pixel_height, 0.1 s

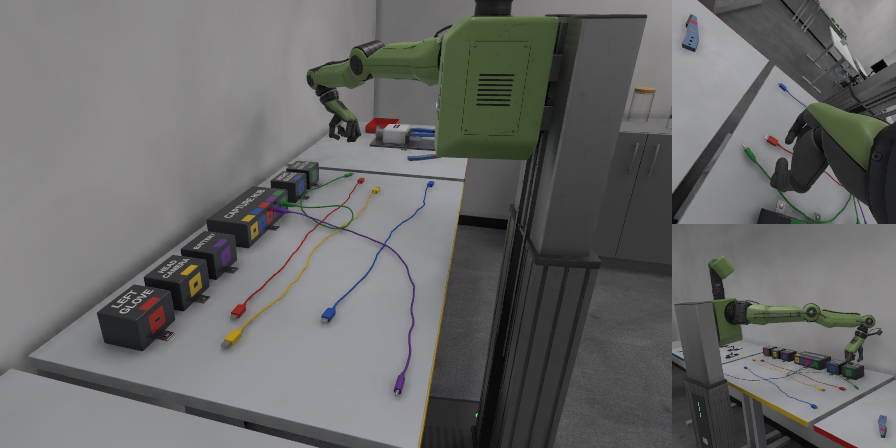R 19 394 1532, -14 99 -8, 90 9 -43, 14, tips 18 26 106, 17 67 107, 6 44 74, -10 40 66. Base. Camera 517, 0 41 91, 100 1 0

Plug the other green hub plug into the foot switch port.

R342148100499500500501t500500500i500500500m500500500r500500499 B500500500
